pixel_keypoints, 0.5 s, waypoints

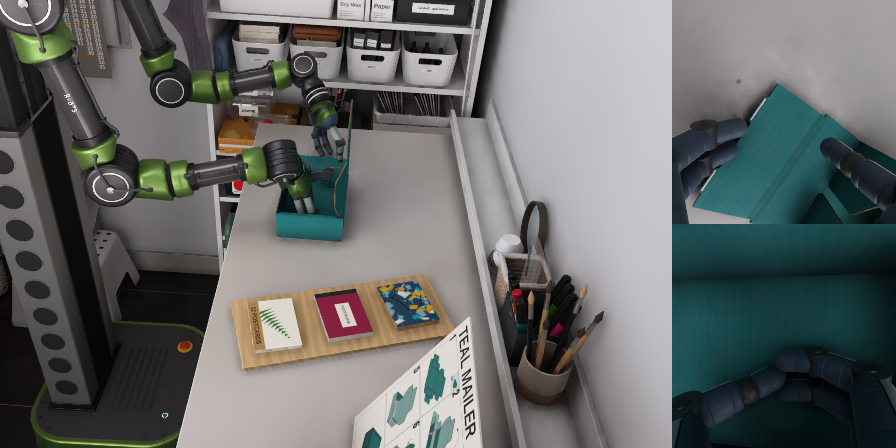R -56 -23 1582, 27 71 65, 3 67 -74, 0, tips 0 -8 127, 12 2 130, -12 1 126. L -8 -182 1753, 20 89 42, 45 30 -84, 64, tips 0 39 137, 12 -38 138, -12 -46 140. Base. Camera 923, 5 -80 -59

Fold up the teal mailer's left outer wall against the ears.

R460435504476484506476496503t500514490i500490493m500492498 L484322490498392485490387479t500488492i500513492m500508500 B500500500
